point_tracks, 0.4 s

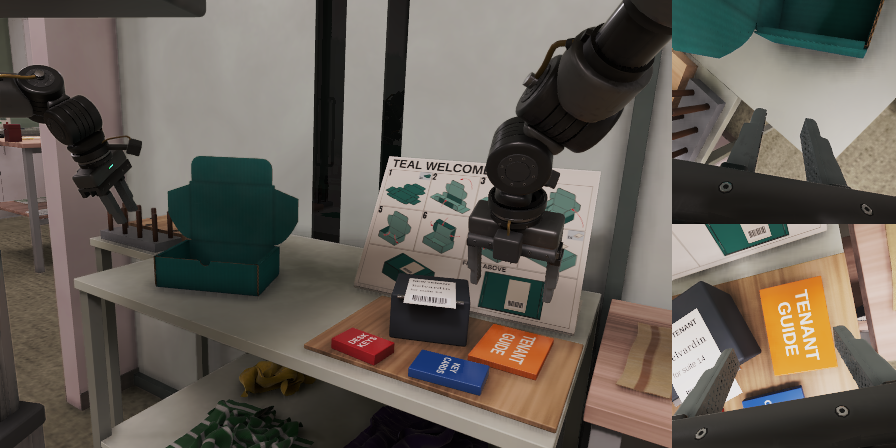R 250 84 697, 16 80 59, 85 19 -49, 90. L -439 -25 1017, 22 80 56, -18 60 -78, 34. Base. Camera 350, 3 -98 -22
0: (514.9, 214.3, 0.627)
1: (471.9, 272.5, 0.724)
2: (550.7, 292.0, 0.670)
10: (96.2, 160.8, 0.950)
11: (117.7, 218.4, 0.996)
12: (131.1, 203.6, 1.038)
base: (0.000, 0.000, 0.000)

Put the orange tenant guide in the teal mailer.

0: (524.3, 215.0, 0.619)
1: (480.2, 274.3, 0.716)
2: (560.6, 294.1, 0.661)
10: (96.4, 160.9, 0.950)
11: (117.9, 218.5, 0.996)
12: (131.2, 203.7, 1.038)
